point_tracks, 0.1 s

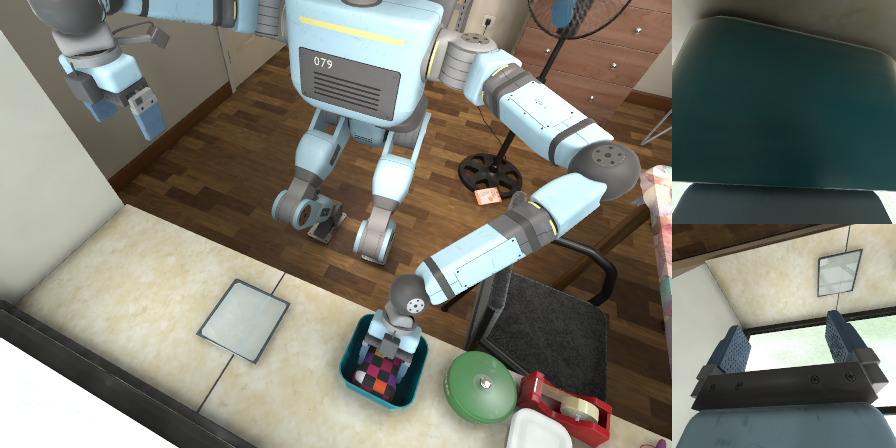R -339 -172 566, -3 61 80, 91 35 -23, 94. L 94 287 711, -26 90 36, 90 36 -24, 69. Camera 771, 3 -60 -80
0: (87.8, 42.6, 0.470)
1: (101.3, 108.0, 0.579)
2: (155.0, 127.4, 0.552)
10: (399.5, 316.0, 0.668)
11: (401.2, 372.8, 0.700)
12: (360.5, 353.0, 0.722)

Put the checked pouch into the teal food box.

0: (87.6, 43.0, 0.470)
1: (101.2, 108.4, 0.579)
2: (154.8, 127.7, 0.552)
10: (398.5, 318.4, 0.673)
11: (406.1, 376.8, 0.704)
12: (354.8, 351.7, 0.732)
